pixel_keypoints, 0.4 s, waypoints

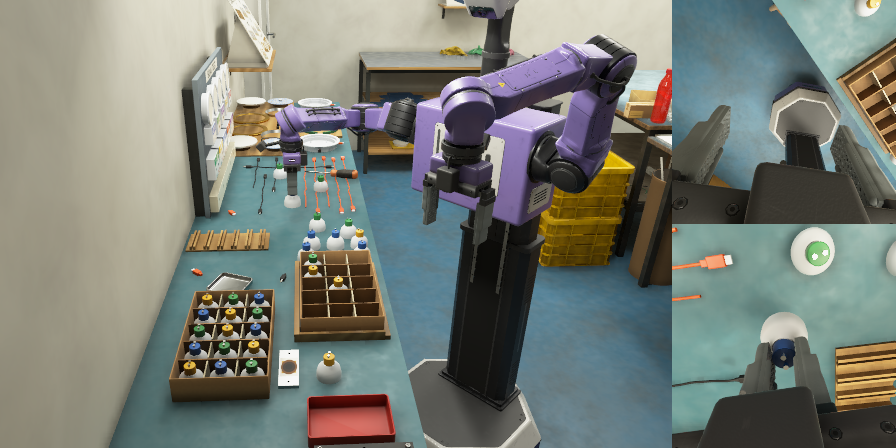R -131 -105 1720, -1 90 44, 11 44 -89, 21. L 205 3 996, -1 90 44, -70 -32 64, 94. Base. Camera 778, 1 -90 -44

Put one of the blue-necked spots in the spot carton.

R457402422460459422455465427 L623404500 B500500500
